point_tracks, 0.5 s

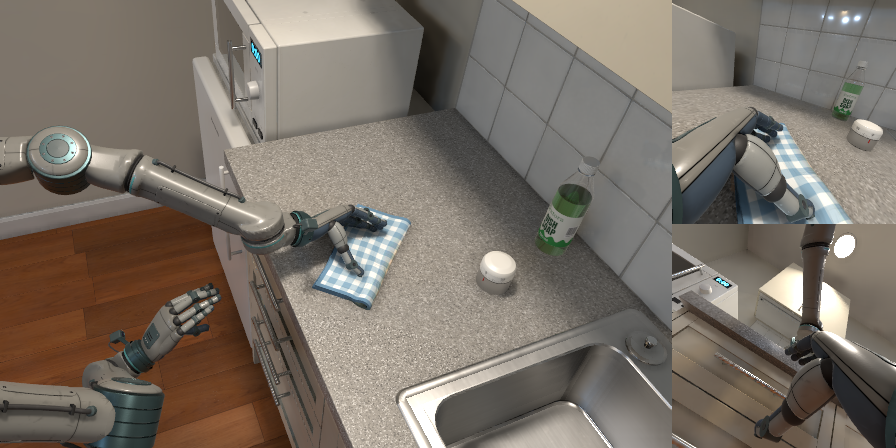R -257 169 1113, 79 -18 59, 26 -77 -59, 93, tips 15 -10 122, 21 103 119, 4 105 122, -12 105 119, -28 102 98. L 66 40 1064, 74 60 29, -39 74 -54, 93, tips 15 14 121, 21 -103 119, 4 -105 123, -12 -103 120, -28 -100 99. Camera 944, 7 -71 -70
0: (145.9, 325.5, 1.042)
1: (202.1, 326.9, 1.146)
2: (209.2, 288.2, 1.080)
3: (0.015, -0.010, 0.122)
4: (0.021, 0.103, 0.119)
5: (0.004, 0.105, 0.122)
6: (-0.012, 0.105, 0.119)
7: (-0.028, 0.102, 0.098)
10: (322.2, 205.4, 1.030)
11: (358.5, 267.5, 1.034)
12: (380.0, 222.1, 1.095)
13: (0.015, 0.014, 0.121)
14: (0.021, -0.103, 0.119)
15: (0.004, -0.105, 0.123)
16: (-0.012, -0.103, 0.120)
17: (-0.028, -0.100, 0.099)

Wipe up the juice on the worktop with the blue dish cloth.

0: (146.6, 325.2, 1.044)
1: (202.6, 326.7, 1.147)
2: (209.8, 288.0, 1.081)
6: (-0.013, 0.105, 0.119)
10: (304.6, 192.7, 1.058)
11: (340.3, 253.0, 1.062)
12: (362.0, 209.5, 1.123)
13: (0.010, 0.009, 0.121)
16: (-0.013, -0.106, 0.119)
17: (-0.029, -0.097, 0.100)
